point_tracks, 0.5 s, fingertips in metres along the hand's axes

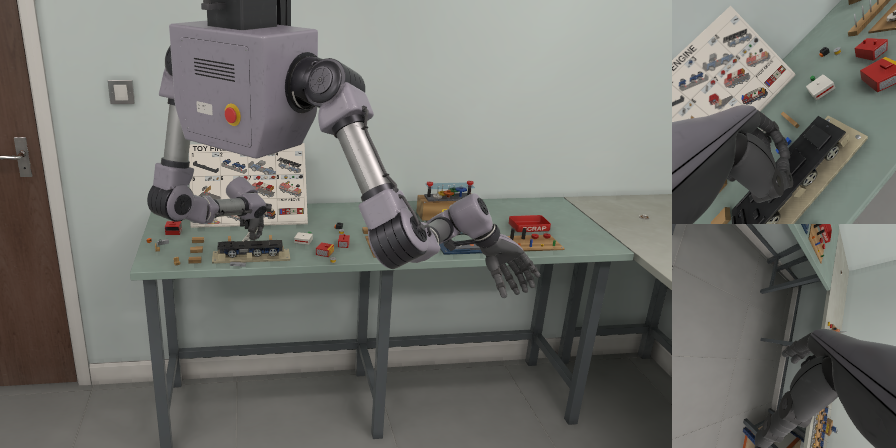R 419 159 1554, 32 92 -21, 57 -1 82, 96, tips 15 -12 123, 26 105 124, 5 106 125, -16 106 122, -40 102 103. L -259 48 2105, -3 92 38, -13 37 -92, 0, tips 15 -40 108, 21 -50 110, 5 -44 69, -11 -41 60, -27 -38 55. Base. Camera 934, 2 -92 -39
0: (492.2, 242.9, 1.579)
1: (502.4, 292.1, 1.506)
2: (519.1, 287.6, 1.602)
3 thumb: (0.015, -0.012, 0.123)
4 index: (0.026, 0.105, 0.124)
5 middle: (0.005, 0.106, 0.125)
6 ring: (-0.016, 0.106, 0.122)
7 little: (-0.040, 0.102, 0.103)
10: (254.1, 203.0, 2.060)
11: (254.1, 239.1, 2.096)
12: (255.5, 236.6, 2.115)
13 thumb: (0.015, -0.040, 0.108)
14 index: (0.021, -0.050, 0.110)
15 middle: (0.005, -0.044, 0.069)
16 ring: (-0.011, -0.041, 0.060)
17 little: (-0.027, -0.038, 0.055)
base: (0.000, 0.000, 0.000)

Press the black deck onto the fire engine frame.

10: (254.1, 204.7, 2.062)
11: (254.1, 240.7, 2.099)
12: (255.6, 238.3, 2.117)
13 thumb: (0.016, -0.042, 0.107)
14 index: (0.021, -0.048, 0.109)
15 middle: (0.005, -0.044, 0.068)
16 ring: (-0.011, -0.041, 0.061)
17 little: (-0.027, -0.039, 0.055)
